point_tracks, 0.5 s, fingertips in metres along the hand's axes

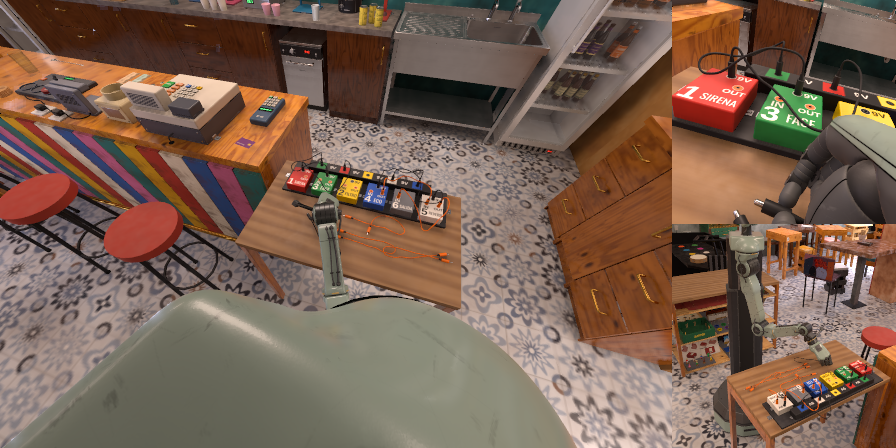R -80 -45 930, -36 38 85, 40 -76 51, 0, tips 22 42 128, 25 66 131, 8 54 76, -13 51 68. Base. Head 38 57. Camera 772, 0 -55 -83
0: (325.1, 198.5, 0.828)
1: (314.8, 213.9, 0.925)
2: (316.9, 210.4, 0.935)
3 thumb: (0.022, 0.042, 0.128)
4 index: (0.025, 0.066, 0.131)
5 middle: (0.008, 0.054, 0.076)
6 ring: (-0.013, 0.051, 0.068)
base: (0.000, 0.000, 0.000)
head: (0.655, 0.988)

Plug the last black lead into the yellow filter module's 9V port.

0: (324.7, 173.1, 0.807)
1: (324.8, 197.2, 0.900)
2: (325.6, 193.6, 0.911)
3 thumb: (0.023, 0.050, 0.125)
4 index: (0.026, 0.059, 0.127)
6 ring: (-0.014, 0.051, 0.067)
head: (0.653, 0.988)
